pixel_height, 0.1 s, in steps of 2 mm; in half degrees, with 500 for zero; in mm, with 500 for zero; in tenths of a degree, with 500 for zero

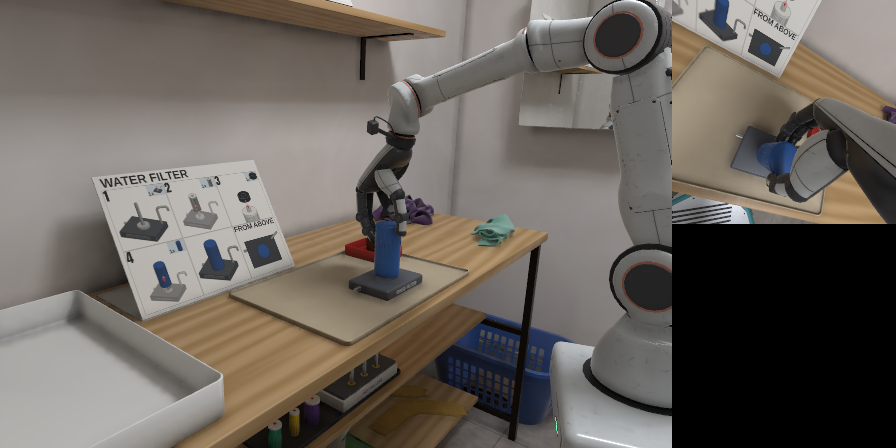R 121 284 1048, 23 92 -31, -59 38 71, 56, tips 21 27 176, 35 104 178, 9 105 178, -14 61 80, -31 59 72. Base. Camera 1240, 0 25 97, 100 -2 0

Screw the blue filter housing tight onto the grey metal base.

R387230478501542498485t502528494i498486498m500486496r500500500l501500501 B500500500
